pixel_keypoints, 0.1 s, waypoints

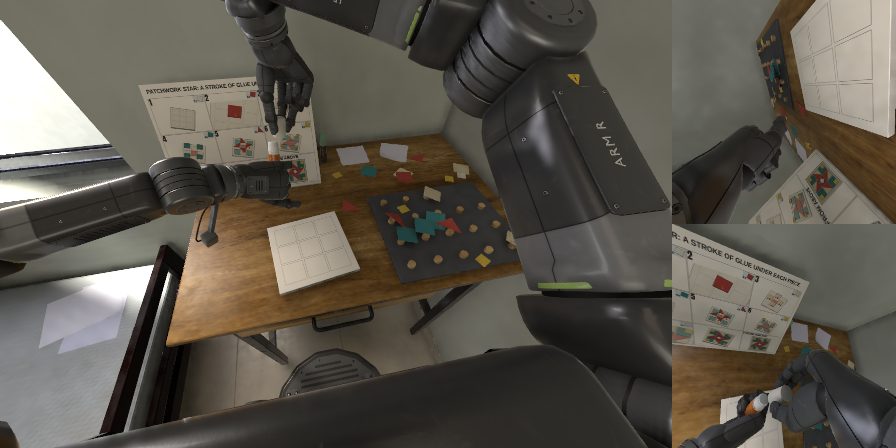R -106 -188 426, -11 82 56, 31 -51 81, 16, tips 17 30 124, 24 61 126, 6 59 125, -10 43 56, -22 42 51. L -135 -105 540, 0 -38 92, -99 -13 -5, 0, tips 54 -100 78, 23 -47 56, 6 -39 58, -11 -37 57, -29 -46 68. Base. Head -10 52. Camera 1473, 0 -61 -79

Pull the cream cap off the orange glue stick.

R442232500441352514446350487t499513496i499494498m500494497r499500501l501499501 L420438445434444473442443471t500500500i500498500m500497497r500499498l500500499 B501500500 E500499
